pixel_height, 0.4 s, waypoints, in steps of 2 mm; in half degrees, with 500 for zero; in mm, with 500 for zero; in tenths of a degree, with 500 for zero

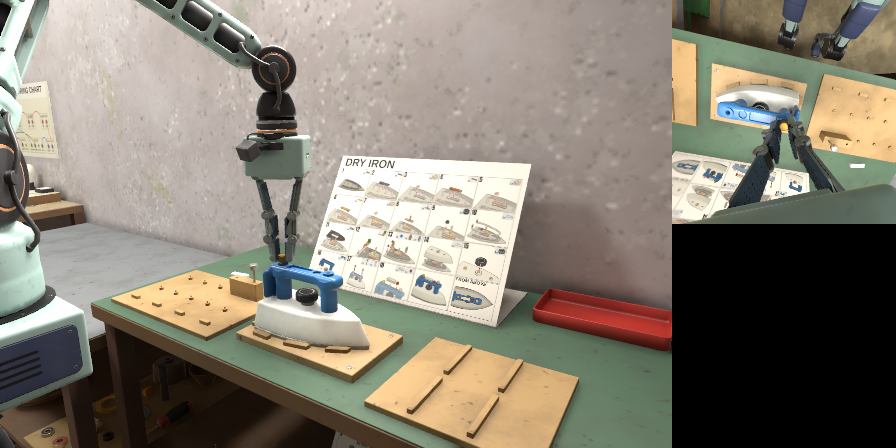R -93 217 751, 0 100 0, -99 0 17, 13. Base. Camera 1204, 0 23 97, 100 2 0

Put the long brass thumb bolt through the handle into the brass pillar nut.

R281247493500525500487
